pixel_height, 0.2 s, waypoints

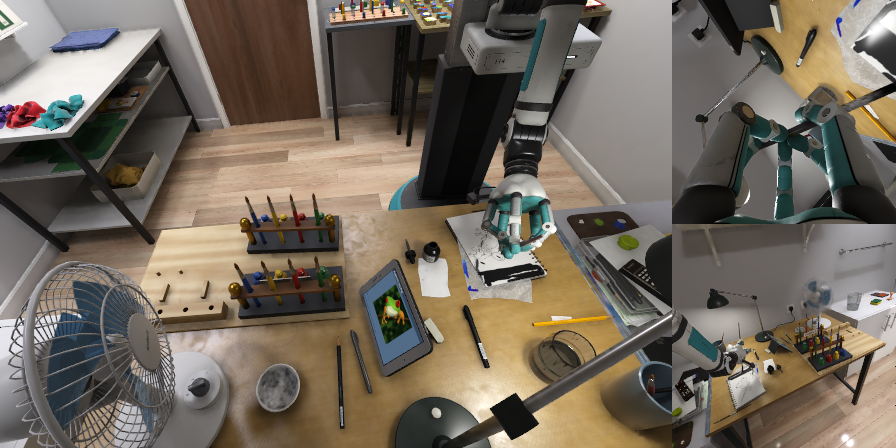R 310 512 353, -24 42 -88, 95 -6 -29, 6, tips 0 -7 131, 28 -3 147, 6 12 133, -7 12 134, -29 -7 149. Base. Camera 668, -5 76 65, 100 7 0

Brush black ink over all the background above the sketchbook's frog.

R536261139512495493494t500500500i500505499m499494497r503495496l503507498 B500500500
